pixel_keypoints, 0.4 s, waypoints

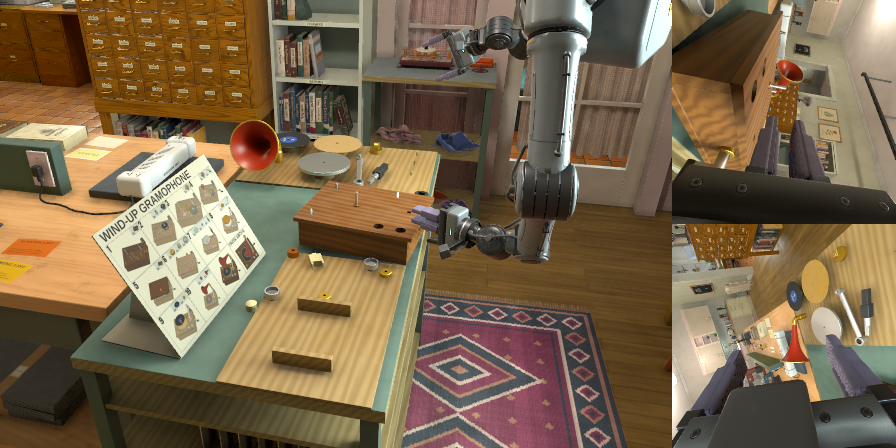R 285 -470 1681, -70 16 69, 43 87 23, 94. L 200 -22 1410, -73 -30 61, -2 -89 -46, 17. Base. Camera 798, -1 -87 -49

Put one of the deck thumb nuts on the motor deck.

R632233500589228500604283500 L623508500581475501581495501 B481551431
